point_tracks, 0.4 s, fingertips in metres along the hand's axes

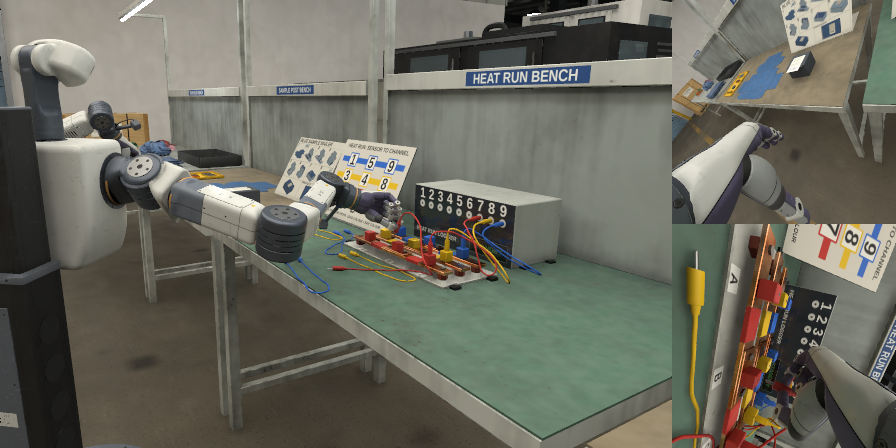R 172 9 1389, 77 56 -31, 49 -20 85, 0, tips 18 35 106, 19 57 108, 7 45 63, -10 43 56, -22 42 51. L -680 -161 1733, 0 97 23, -16 23 -96, 96, tips 15 12 123, 21 -106 124, 4 -106 125, -13 -107 122, -28 -104 102. Base. Camera 1252, 0 -97 -23
0: (364.4, 201.6, 1.427)
1: (398.6, 227.2, 1.381)
2: (401.6, 225.6, 1.398)
3 thumb: (0.018, 0.035, 0.106)
4 index: (0.019, 0.057, 0.108)
5 middle: (0.007, 0.045, 0.063)
6 ring: (-0.010, 0.043, 0.056)
7 little: (-0.022, 0.042, 0.051)
10: (125.7, 137.5, 1.705)
11: (119.3, 176.8, 1.677)
12: (138.2, 171.8, 1.789)
13 thumb: (0.015, 0.012, 0.123)
14 index: (0.021, -0.106, 0.124)
15 middle: (0.004, -0.106, 0.125)
16 ring: (-0.013, -0.107, 0.122)
17 little: (-0.028, -0.104, 0.102)
base: (0.000, 0.000, 0.000)

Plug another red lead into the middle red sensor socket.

0: (365.0, 202.1, 1.426)
1: (399.2, 227.7, 1.380)
2: (402.1, 226.1, 1.397)
3 thumb: (0.018, 0.040, 0.104)
4 index: (0.019, 0.052, 0.105)
5 middle: (0.007, 0.044, 0.064)
6 ring: (-0.010, 0.042, 0.056)
